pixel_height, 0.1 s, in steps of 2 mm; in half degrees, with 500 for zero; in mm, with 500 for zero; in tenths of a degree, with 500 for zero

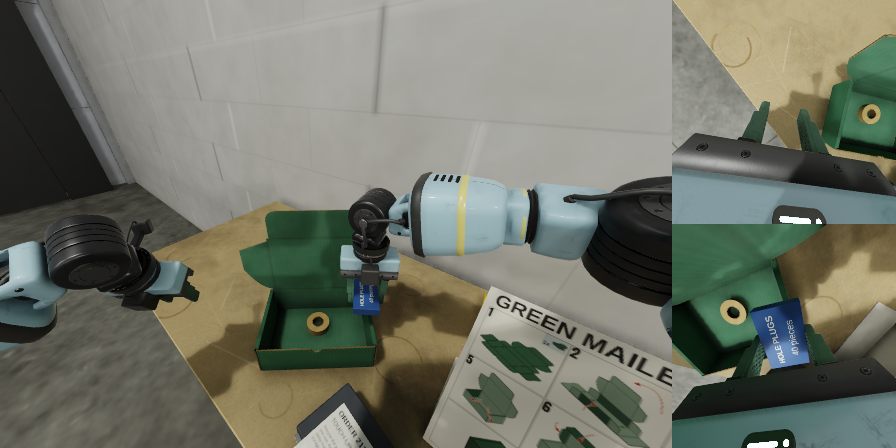R 65 397 352, 0 100 -1, 100 0 -7, 54. L -313 363 323, -3 89 45, 100 1 5, 40. Base. Camera 1325, 0 52 86, 100 0 0

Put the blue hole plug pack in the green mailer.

R349310441500490500498 L180295481500500500500 B500500500
